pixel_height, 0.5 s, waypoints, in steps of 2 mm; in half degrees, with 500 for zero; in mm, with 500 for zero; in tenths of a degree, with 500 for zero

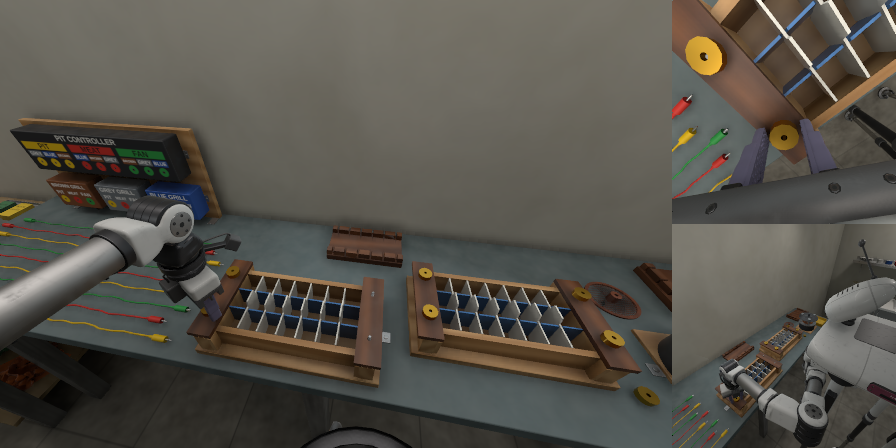R -258 454 295, -1 100 -1, 79 0 -61, 37. Base. Camera 1410, 0 63 78, 100 0 0

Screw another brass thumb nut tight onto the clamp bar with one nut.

R207307478500523500463 B500500500
